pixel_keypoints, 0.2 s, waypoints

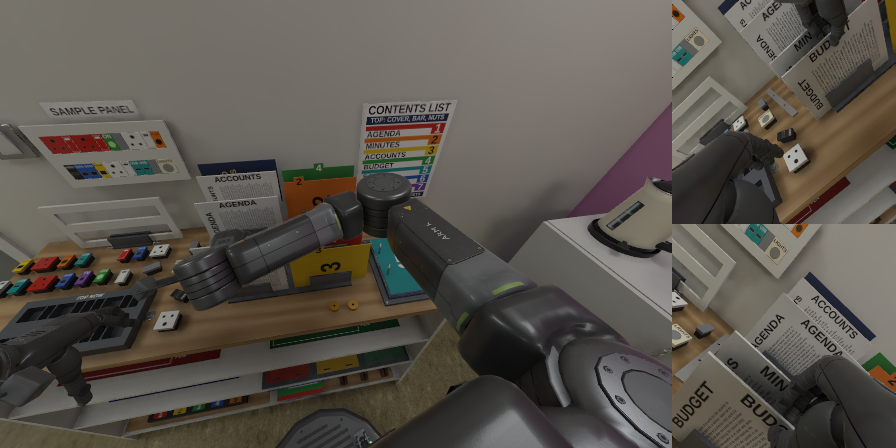R -236 88 531, -6 50 86, -29 -84 46, 8, tips 15 35 124, 21 57 125, 4 58 125, -12 57 122, -27 61 109. L -395 229 390, -1 74 67, 8 67 -74, 96, tips 15 12 123, 21 -106 124, 4 -106 125, -13 -107 122, -28 -104 102. Base. Camera 578, 1 -74 -67

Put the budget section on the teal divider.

R380521503401561506400549499t500503500i500495500m500495500r500494500l500496500 L216650500249756500294645500 B500500500
